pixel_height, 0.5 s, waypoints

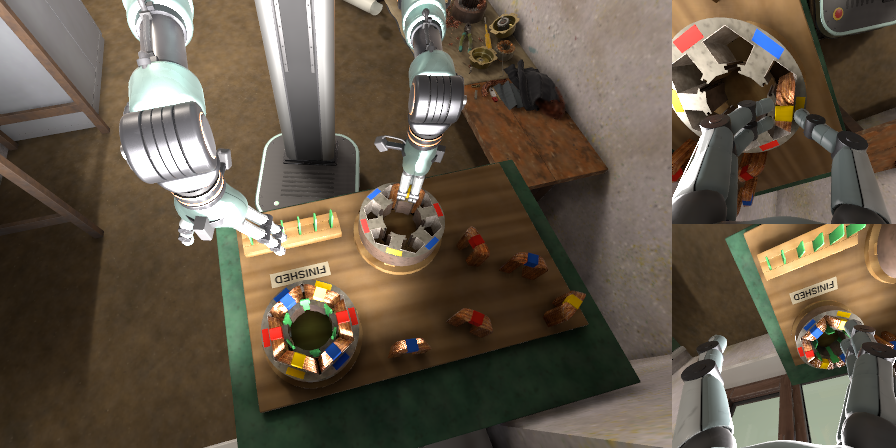R -163 509 230, 0 100 0, 100 0 -5, 126, tips 0 -75 146, 12 74 147, -12 74 147. L 154 630 409, 1 100 -2, 28 1 96, 22, tips 0 20 146, 12 -19 147, -12 -19 147. Base. Camera 756, 0 89 45, 100 0 0

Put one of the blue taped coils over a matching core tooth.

R233239247500500500500 L411178150500500500508t500504500i500496500m500496500
